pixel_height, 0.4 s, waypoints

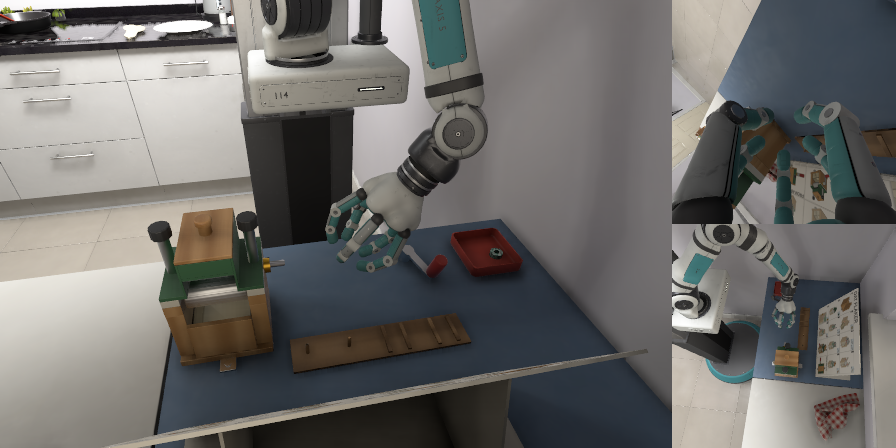R 22 434 517, -58 81 -2, 13 7 -99, 50, tips 0 -33 147, 31 -10 147, 19 27 146, -20 26 147, -31 -10 147. Base. Camera 534, -1 60 80, 100 1 0

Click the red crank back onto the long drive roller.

R388236096523473462499t500500500i500500500m500500500r500500500l499501501 B500500500
